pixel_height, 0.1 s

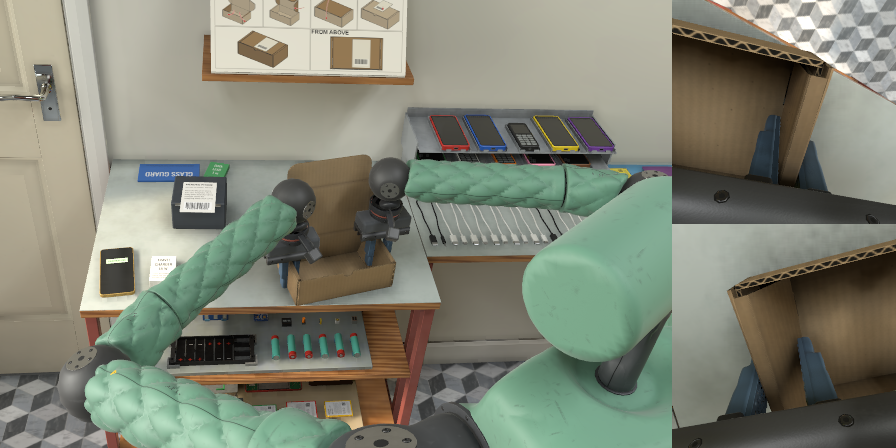R 174 1029 1224, -2 100 0, -94 -2 -35, 26. L -15 1047 1152, 0 100 0, -94 0 -35, 9. Base. Camera 1062, 5 61 79, 100 -8 0

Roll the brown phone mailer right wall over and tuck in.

R378257030501501498490 L287282009500501500497 B500500500
